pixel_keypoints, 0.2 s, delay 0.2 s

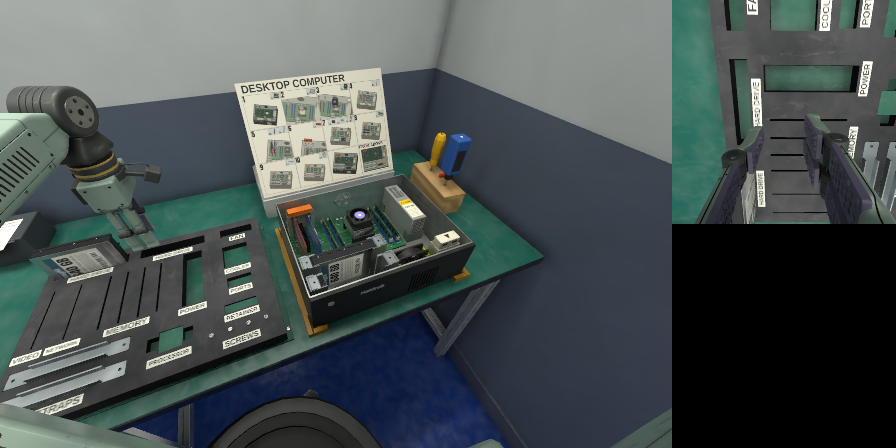R -395 18 547, 1 72 69, 37 64 -67, 40. Base. Camera 513, 0 -72 -69

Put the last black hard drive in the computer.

R217441508264498507257527508 B500500500
